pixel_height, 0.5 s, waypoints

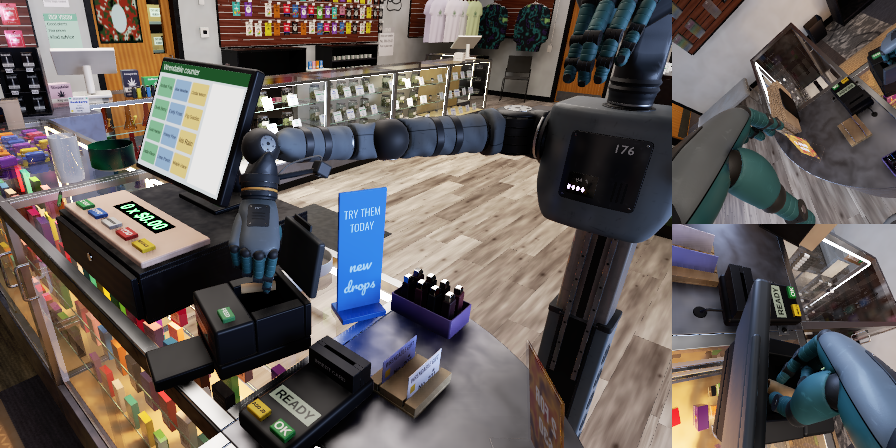R -109 404 644, -6 99 12, 8 12 -99, 4, tips 15 33 124, 16 60 125, 7 44 66, -10 41 59, -22 41 54. L 322 55 597, 0 100 0, 69 0 73, 96, tips 15 12 123, 21 -106 124, 4 -106 125, -13 -107 122, -28 -104 102. Camera 517, 1 42 91, 100 -2 0

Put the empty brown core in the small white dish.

R262252169498510499496t500503500i500496499m500499501r500500501l500500500 L590069461
